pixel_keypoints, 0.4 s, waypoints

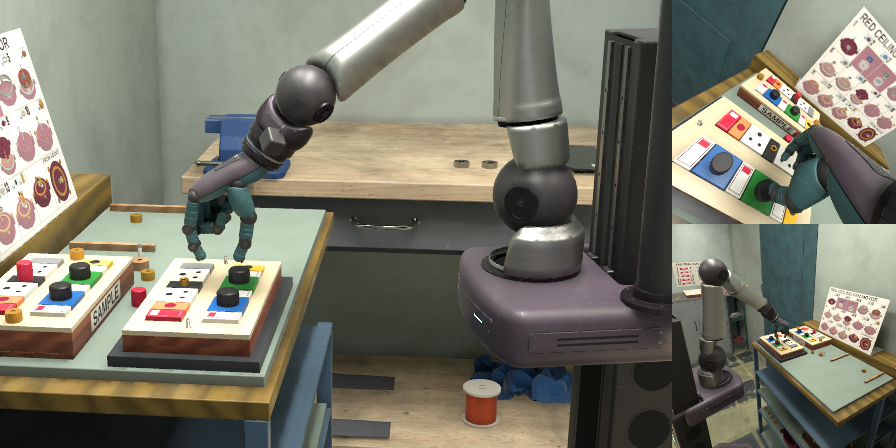R -153 36 1407, 0 96 29, -100 -3 9, 21, tips 15 21 124, 15 72 125, 7 43 73, -10 41 64, -22 39 58. Base. Camera 547, 0 -96 -29

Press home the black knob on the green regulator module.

R380423503399555503365554503t500500500i500501500m500500500r500499502l500500500 B500500500
